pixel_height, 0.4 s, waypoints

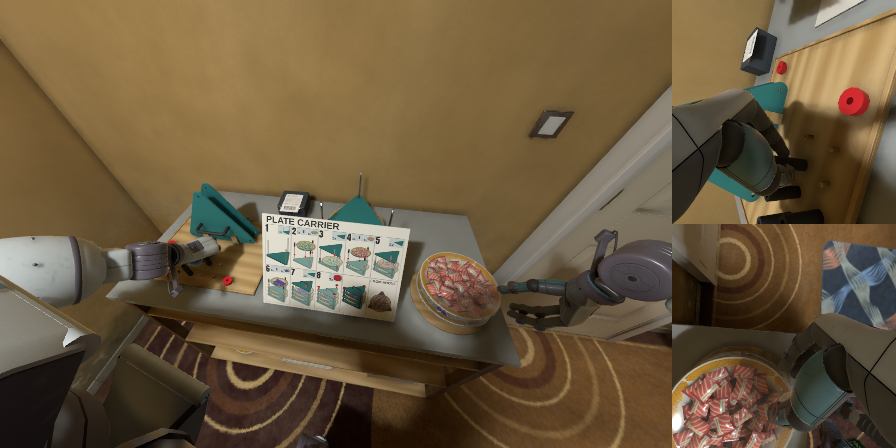R 455 550 263, -56 71 42, 57 70 -42, 48, tips 21 24 153, 30 92 154, 6 93 155. L -462 655 471, -40 85 33, -64 0 -77, 1, tips 21 -43 153, 24 -75 155, 9 -54 88. Base. Head 22 46. Camera 708, 0 72 70, 100 0 0

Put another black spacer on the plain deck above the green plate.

R511299157500500500501t500500500 L207246102500501500499t501491498i501508498m500500494 B500500500
